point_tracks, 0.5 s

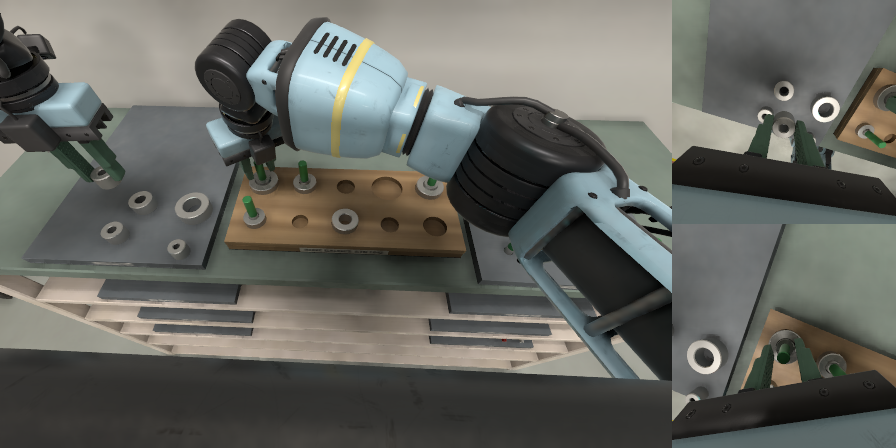R -138 -101 515, -14 36 92, 84 -44 30, 30. L -341 -77 417, -1 55 83, 100 -5 4, 29. Base. Head 3 56. Camera 438, 0 -56 -83
0: (249.0, 120.4, 0.404)
1: (245.3, 172.2, 0.508)
2: (271.1, 161.4, 0.523)
10: (26.8, 93.9, 0.317)
11: (117.9, 169.6, 0.418)
12: (82.9, 171.1, 0.416)
base: (0.000, 0.000, 0.000)
head: (0.045, 0.978)

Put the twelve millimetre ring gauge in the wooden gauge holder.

0: (268.3, 55.3, 0.343)
1: (259.9, 129.5, 0.446)
2: (289.3, 119.6, 0.461)
10: (101.5, 98.3, 0.317)
11: (164.1, 173.5, 0.417)
12: (150.1, 173.5, 0.417)
